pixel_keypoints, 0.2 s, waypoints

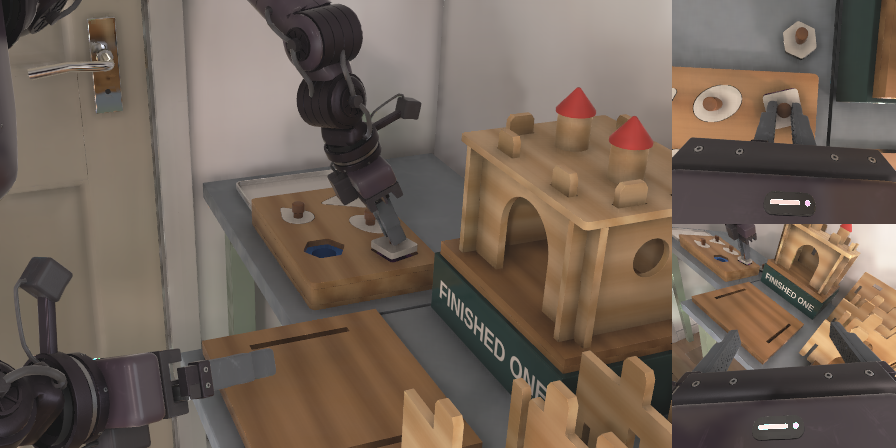R -105 117 771, 61 -4 79, 77 -17 -61, 110. L 75 8 1271, 38 76 52, 32 42 -85, 17. Base. Camera 629, 1 -90 -43

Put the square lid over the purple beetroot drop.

R248757500317724500428706500 L521400500559516502551500499 B500500500
